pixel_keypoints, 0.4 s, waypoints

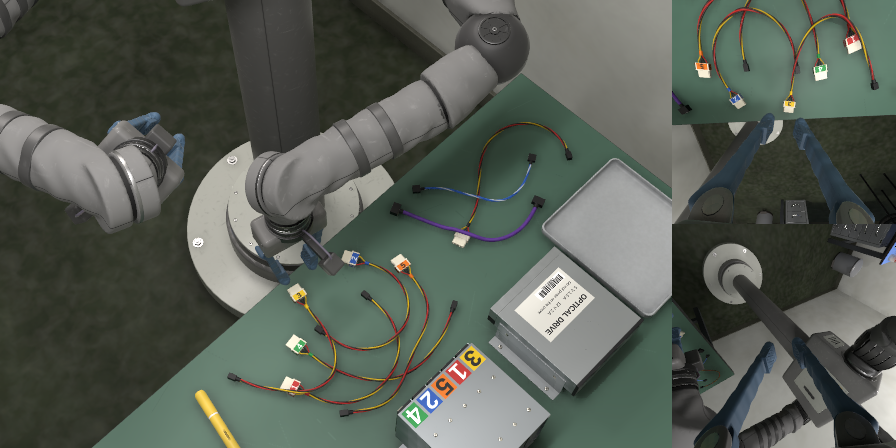R -232 -117 1334, 1 -32 95, -73 -65 -21, 26. L -62 63 1521, 2 45 89, -85 47 -21, 31. Camera 1456, -2 -46 -89

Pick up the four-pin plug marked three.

R306434504342401501319361498 L452534523443597521471572522
